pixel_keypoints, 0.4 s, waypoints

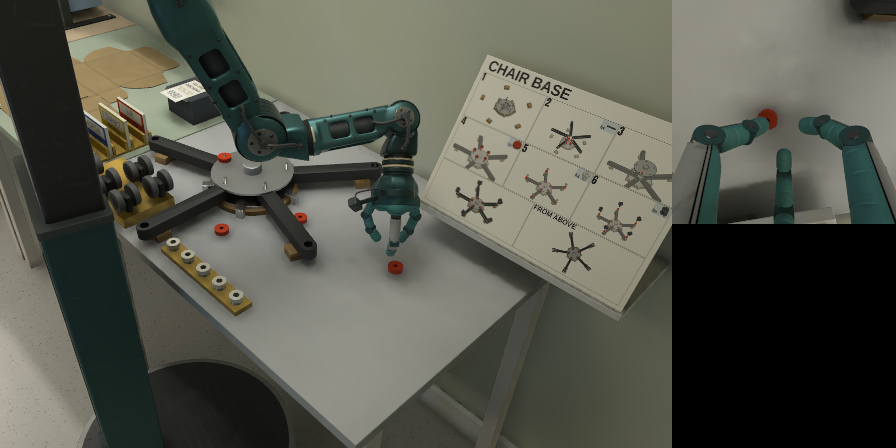R 108 32 1260, -4 78 62, 0 -62 78, 39, tips 0 -28 152, 24 14 152, -24 14 152. Base. Camera 1640, 4 -79 -61

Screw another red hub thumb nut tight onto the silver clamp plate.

R566461489559550487560519492t500499500i500500500m500501500 B500500500
